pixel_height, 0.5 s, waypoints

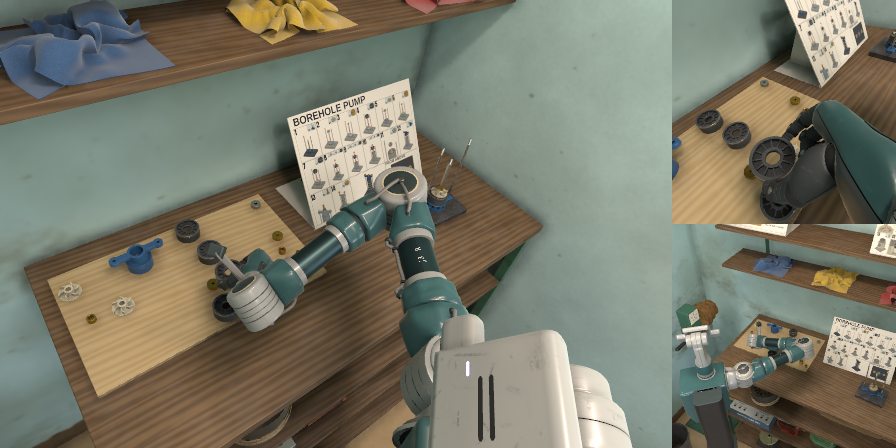R -122 762 563, -56 76 33, 51 0 86, 35, tips 15 11 124, 15 77 125, 6 45 63, -10 42 56, -22 42 51. Base. Camera 886, 8 72 69, 99 -12 0

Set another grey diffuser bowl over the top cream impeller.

R313221179500515500485t500513499i501490498m500500500r500500500l500500500 B500500500
